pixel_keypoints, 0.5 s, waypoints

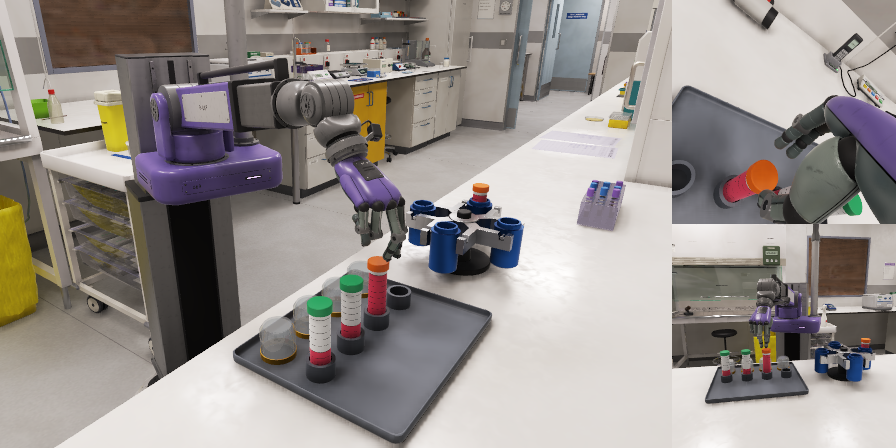R 66 31 746, 0 93 37, 61 30 -74, 44, tips 15 18 122, 23 77 123, 6 76 123, -9 31 78, -19 32 70. Base. Camera 454, 0 -93 -37

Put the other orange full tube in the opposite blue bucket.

R545438516529540512555559517t500501500i500500500m500499500r500500499l501500500 B500500500
